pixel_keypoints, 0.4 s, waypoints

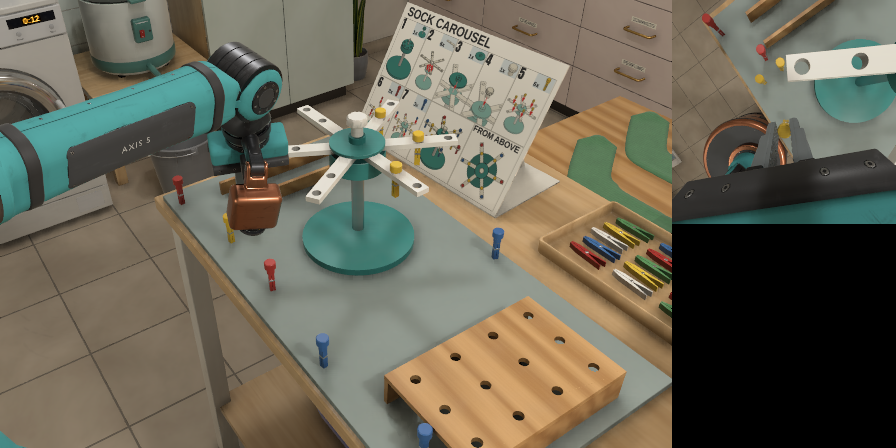R -131 -52 1107, -4 61 80, 97 -17 17, 17. Camera 807, -3 -79 -61

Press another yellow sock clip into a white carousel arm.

R494261426484359432497356431
